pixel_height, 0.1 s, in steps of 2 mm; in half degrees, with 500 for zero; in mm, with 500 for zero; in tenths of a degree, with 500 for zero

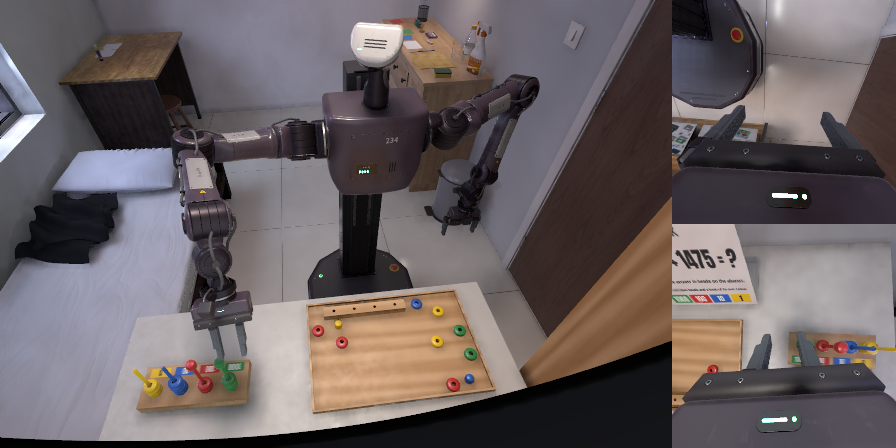R -228 712 330, 10 86 -49, -98 0 -20, 36. L 482 1053 990, 0 100 0, 99 0 12, 110. Base. Camera 1697, -1 71 70, 100 1 0

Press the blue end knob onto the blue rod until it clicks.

R257351487500493500500 L457229322
